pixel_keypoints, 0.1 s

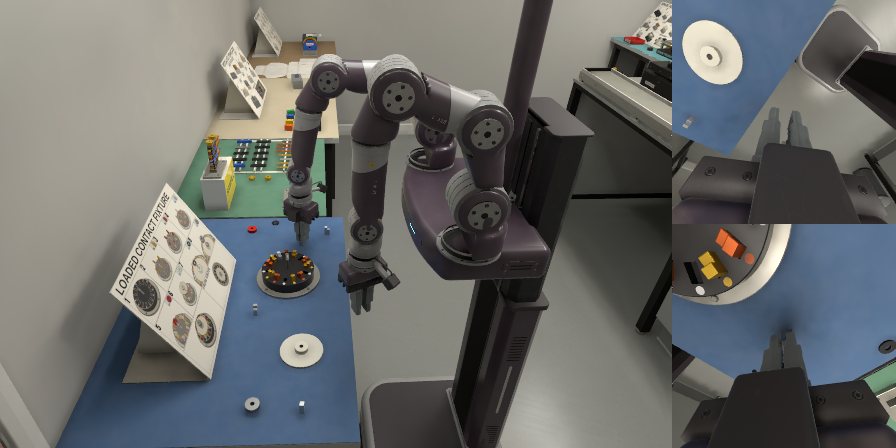R -101 37 1445, 0 83 56, -84 -30 45, 7. L 56 183 1076, -1 83 56, 90 -24 37, 14. Base. Camera 877, 0 -83 -56

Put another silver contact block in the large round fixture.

R464463493468516495463514492 L526558500530617500517623500 B500500500
